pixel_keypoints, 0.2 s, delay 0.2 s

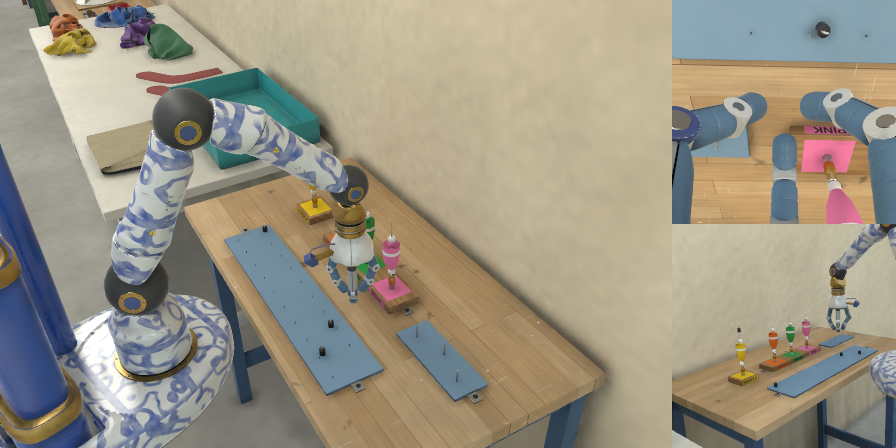R 36 135 1313, 5 82 57, 2 -57 82, 26, tips 0 -21 146, 19 10 146, -18 11 147. Base. Camera 979, -5 -82 -57

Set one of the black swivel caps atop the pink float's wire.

R487581488493659490488639486t500500500i500500500m500499500 B500500500
